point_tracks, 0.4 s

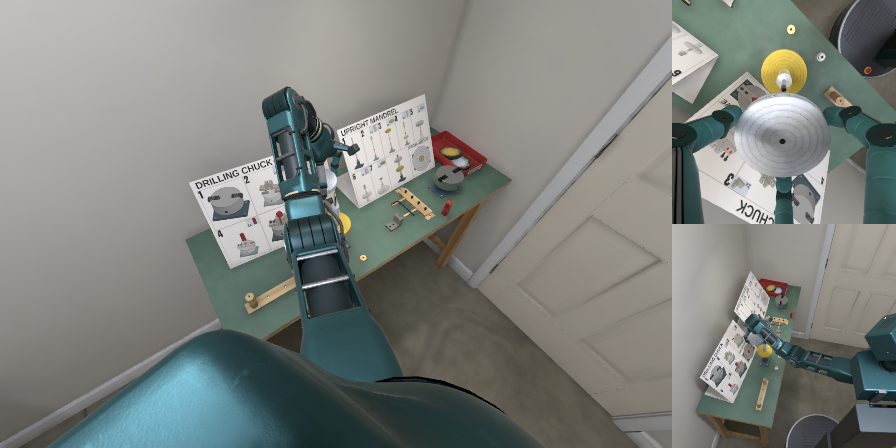R -47 -115 748, 0 61 79, -72 55 -42, 92, tips 0 -56 153, 46 27 152, -46 27 152. Base. Head 46 52. Camera 825, 0 -61 -79
0: (314.7, 141.8, 0.653)
1: (332.6, 169.7, 0.772)
2: (301.2, 190.1, 0.725)
3: (0.000, -0.056, 0.153)
4: (0.046, 0.027, 0.152)
5: (-0.046, 0.027, 0.152)
base: (0.000, 0.000, 0.000)
head: (0.806, 0.913)

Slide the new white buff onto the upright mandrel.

0: (321.0, 144.3, 0.653)
1: (336.0, 173.1, 0.768)
2: (309.0, 190.9, 0.728)
3: (0.000, -0.048, 0.153)
4: (0.029, 0.017, 0.150)
5: (-0.029, 0.016, 0.149)
